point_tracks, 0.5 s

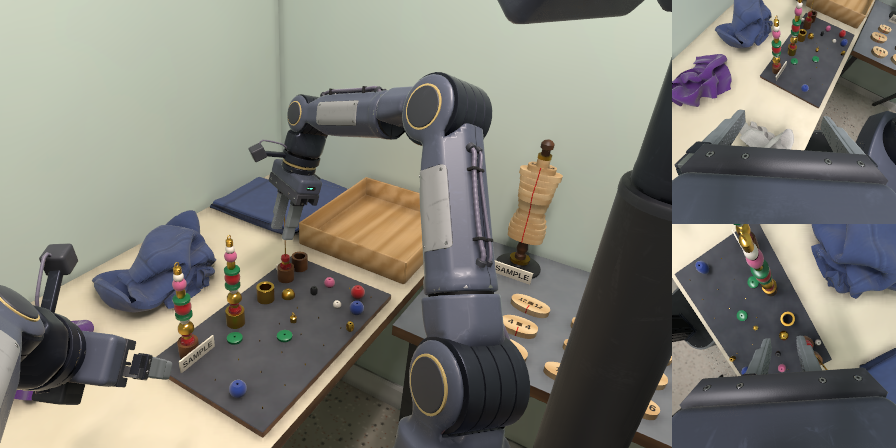R -102 8 1028, -27 90 36, -53 -44 72, 36. L -258 161 619, 7 33 94, 99 9 -11, 110. Camera 1489, 3 -86 -51
0: (297.0, 168.9, 0.986)
1: (288.7, 233.7, 1.008)
2: (275.4, 220.6, 1.049)
10: (53.7, 352.2, 0.506)
11: (166.0, 369.2, 0.613)
12: (59.8, 355.7, 0.626)

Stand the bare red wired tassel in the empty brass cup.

0: (329.6, 191.0, 1.048)
1: (305.1, 247.3, 1.067)
2: (300.4, 232.9, 1.114)
10: (53.7, 352.1, 0.506)
11: (166.0, 369.2, 0.613)
12: (59.8, 355.7, 0.626)
